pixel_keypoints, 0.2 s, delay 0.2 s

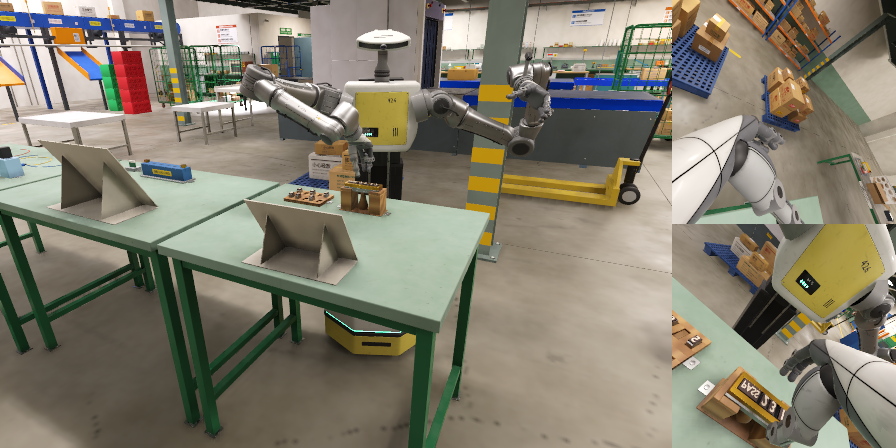R 93 -192 1451, 14 94 32, 47 -35 81, 68, tips 12 9 134, 26 94 135, 7 93 135, -11 44 70. L 614 -385 1279, -65 49 -58, -74 -58 33, 104, tips 9 10 133, 25 -112 135, 6 -113 135, -11 -113 131. Base. Camera 540, -2 -92 -39

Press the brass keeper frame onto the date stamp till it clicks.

R506362514513413497524404503t499499500i500499500m500501500r500499501 L702302500672305500707333500 B500500500
